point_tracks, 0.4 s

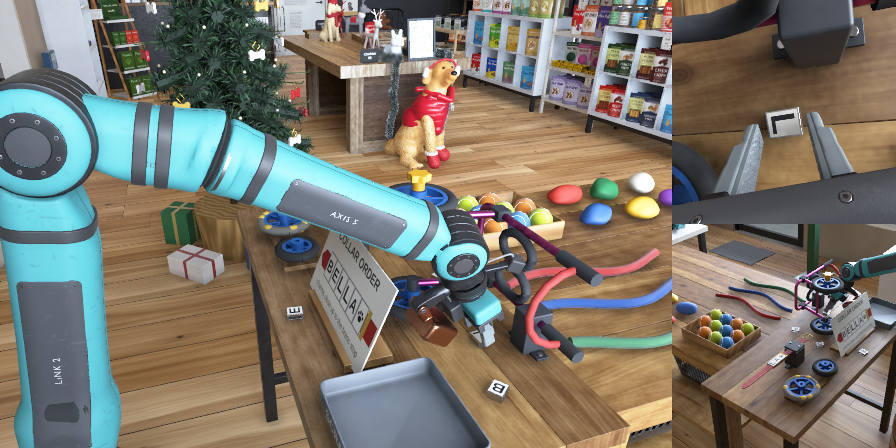R 251 185 901, 34 69 64, 41 51 -76, 40. Camera 598, -1 -90 -44
0: (465.7, 286.5, 0.824)
1: (467.3, 316.9, 0.924)
2: (488.6, 339.7, 0.878)

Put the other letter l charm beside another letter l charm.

0: (467.4, 292.0, 0.833)
1: (468.7, 321.5, 0.933)
2: (489.9, 344.3, 0.887)
